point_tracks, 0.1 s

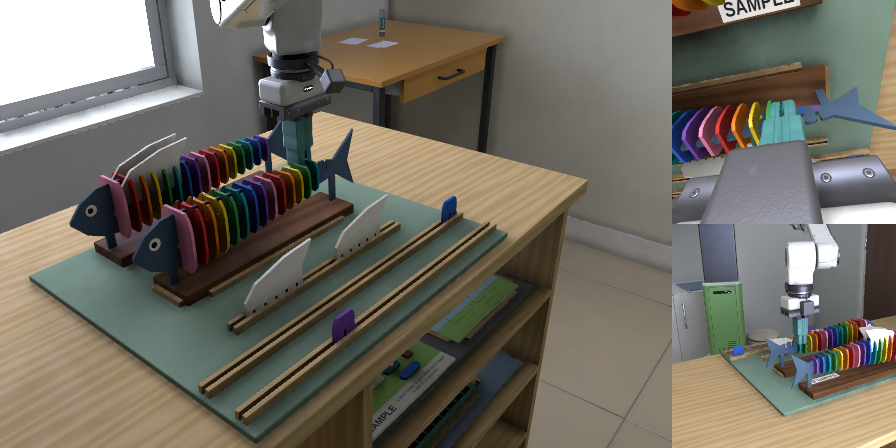R -54 -97 922, 3 88 48, 65 -38 66, 3. Camera 1259, -2 -88 -48
0: (293.4, 75.3, 0.865)
1: (292.7, 159.0, 0.914)
2: (303.5, 154.2, 0.929)

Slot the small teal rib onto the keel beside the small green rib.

0: (293.7, 81.3, 0.869)
1: (293.6, 164.0, 0.919)
2: (303.0, 159.7, 0.932)
